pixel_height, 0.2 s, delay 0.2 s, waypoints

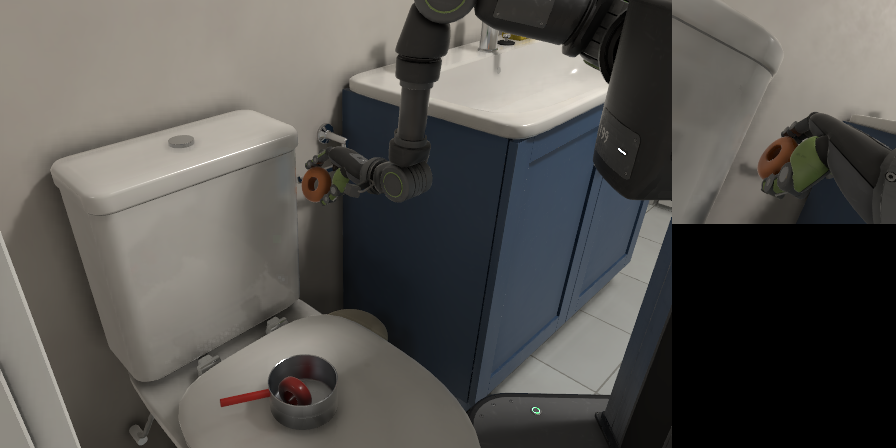R -37 469 969, -59 74 34, -30 -58 76, 63, tips 16 10 114, 26 89 113, 6 88 114, -12 47 56, -26 45 51. Camera 674, -1 50 86, 100 1 0

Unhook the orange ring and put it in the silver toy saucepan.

R337188209495493493486t501517498i500493502m500494500r500499501l500499500
